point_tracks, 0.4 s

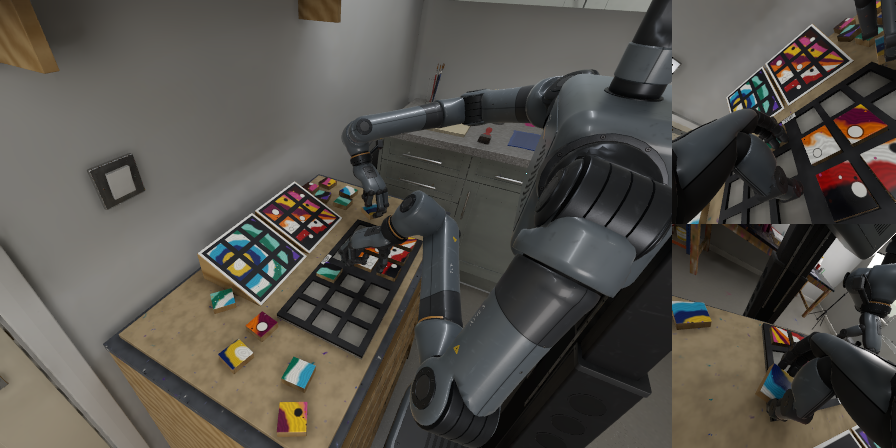R 114 -50 1022, -3 80 60, 47 55 -70, 45, tips 17 15 123, 26 76 125, 6 76 125, -14 42 57. L 72 99 833, -4 81 59, 93 24 -27, 59, tips 17 -9 123, 27 -84 125, 6 -84 125, -13 -40 65. Base. Camera 645, 3 -80 -60
0: (376.2, 171.6, 0.949)
1: (366.5, 201.2, 1.045)
2: (378.1, 212.2, 0.999)
3: (0.017, 0.015, 0.123)
4: (0.026, 0.076, 0.125)
5: (0.006, 0.076, 0.125)
6: (-0.014, 0.042, 0.057)
10: (368.4, 223.8, 0.762)
11: (379.3, 267.2, 0.822)
12: (348.8, 258.4, 0.844)
13: (0.017, -0.009, 0.123)
14: (0.027, -0.084, 0.125)
15: (0.006, -0.084, 0.125)
16: (-0.013, -0.040, 0.065)
base: (0.000, 0.000, 0.000)

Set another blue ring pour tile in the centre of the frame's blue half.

0: (367.0, 192.2, 0.858)
1: (361.2, 223.6, 0.950)
2: (364.9, 234.9, 0.910)
3: (0.018, 0.028, 0.121)
4: (0.026, 0.070, 0.124)
5: (0.006, 0.068, 0.123)
6: (-0.013, 0.042, 0.057)
10: (314.8, 231.8, 0.732)
11: (331.5, 273.5, 0.799)
12: (298.8, 269.6, 0.806)
13: (0.017, -0.008, 0.123)
14: (0.027, -0.085, 0.125)
15: (0.006, -0.085, 0.125)
16: (-0.013, -0.040, 0.066)
